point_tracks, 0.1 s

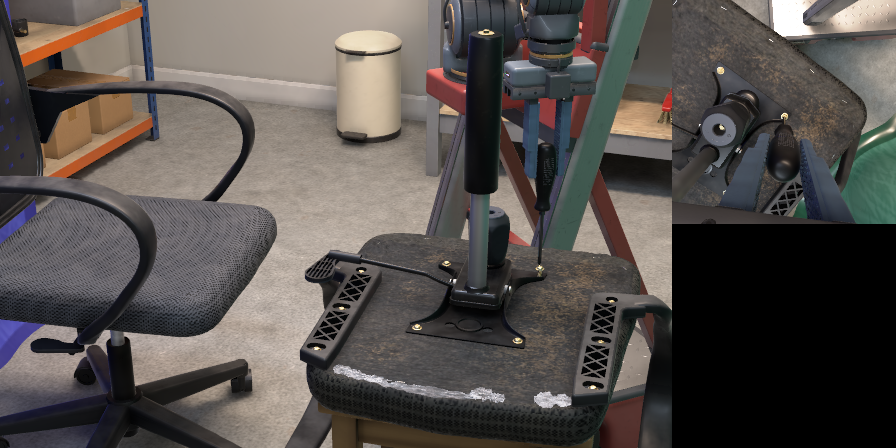R 320 -87 1717, 2 92 40, 98 -9 16, 33. Camera 1443, -2 -91 -41
0: (547.8, 91.0, 1.670)
1: (527.0, 168.0, 1.713)
2: (559.8, 165.2, 1.721)

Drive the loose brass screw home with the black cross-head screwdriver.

0: (547.5, 91.4, 1.669)
1: (533.5, 170.2, 1.704)
2: (552.5, 163.7, 1.728)
